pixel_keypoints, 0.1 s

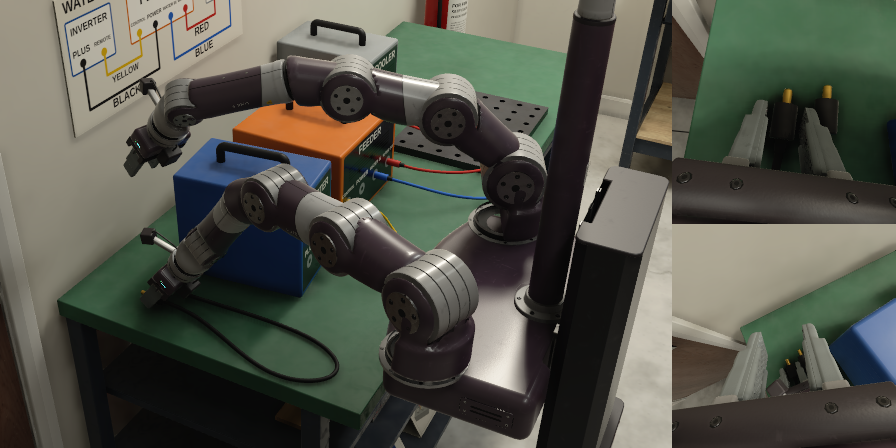R -356 -111 1677, -48 39 78, 69 -38 62, 36. L -357 139 1801, -56 46 69, 50 -48 72, 33. Base. Camera 2019, 2 -83 -55

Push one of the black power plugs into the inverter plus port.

R328362500294416500319401500 L345565501327594501310615501 B500500500
